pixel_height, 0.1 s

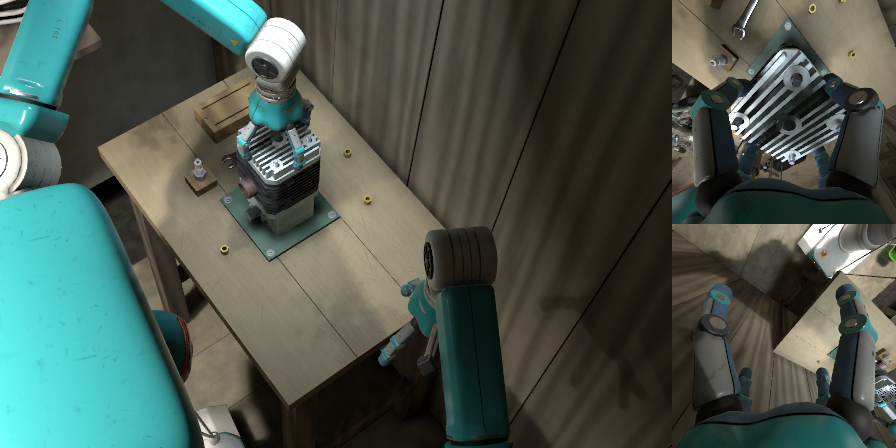R 169 1080 464, 0 100 0, -45 0 89, 126, tips 0 -73 123, 72 0 123, 0 72 123, -72 0 123. L -52 1183 844, -2 100 0, 80 2 60, 95, tips 0 57 123, 49 0 123, 0 -52 123, -59 0 122. Base. Camera 1399, 3 86 50, 100 -4 0

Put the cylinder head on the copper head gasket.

R434335318500500500500m500500500 L276140214500501500485t500492501i491500501m500512501r520500502
